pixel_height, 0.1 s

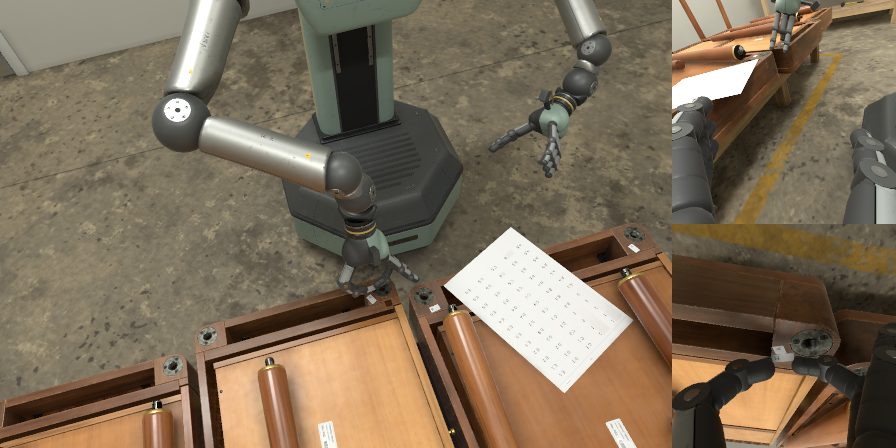R -29 985 544, 7 93 -37, 90 10 43, 14, tips 0 -17 129, 23 92 138, 0 14 131, -23 92 138. L 332 966 866, -68 27 -68, -62 29 73, 126, tips 0 76 145, 23 -74 147, 0 -74 147, -23 -74 147. Camera 1103, -8 81 59, 99 10 0

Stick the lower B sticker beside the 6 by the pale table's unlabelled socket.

R369293127500500500496t500501499i500505496m500498499r500505496 L520155138500500500500
